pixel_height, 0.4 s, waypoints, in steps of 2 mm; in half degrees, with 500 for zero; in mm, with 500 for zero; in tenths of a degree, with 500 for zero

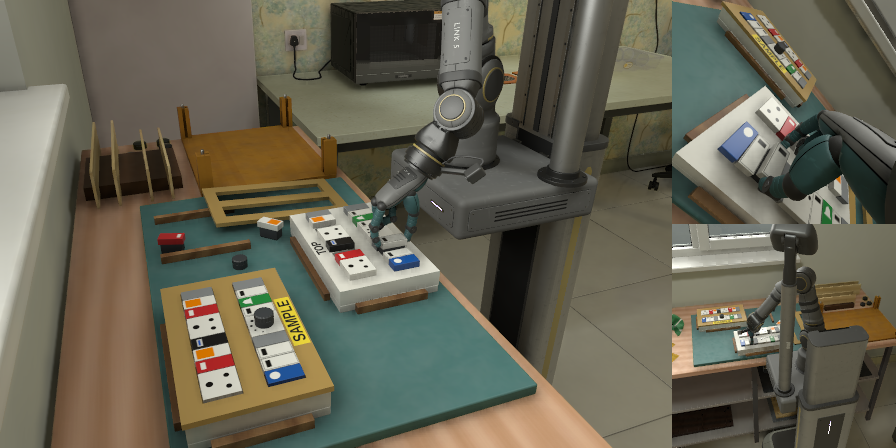R 87 439 794, -1 100 2, -94 0 -34, 25, tips 13 13 105, 14 64 105, 5 38 53. Base. Camera 1321, 0 46 89, 100 0 0

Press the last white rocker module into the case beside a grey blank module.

R391238440500500500485t501516497i501485497m500500501 B500499500
